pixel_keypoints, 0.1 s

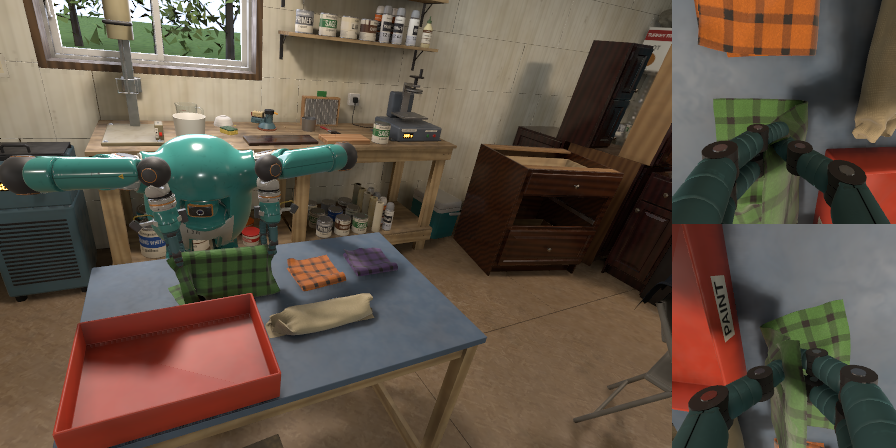R -401 96 945, 9 92 37, -44 -30 85, 0, tips 0 -5 143, 12 7 145, -12 5 145. L -186 74 1050, -3 95 32, 43 30 -85, 0, tips 0 -1 144, 12 -4 148, -12 -6 147. Base. Camera 689, 11 -88 -46

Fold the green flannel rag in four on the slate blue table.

R331489517343556514342552514t500516491i500487494m500488494 L431478515434539513432536513t500479487i500520489m500519490
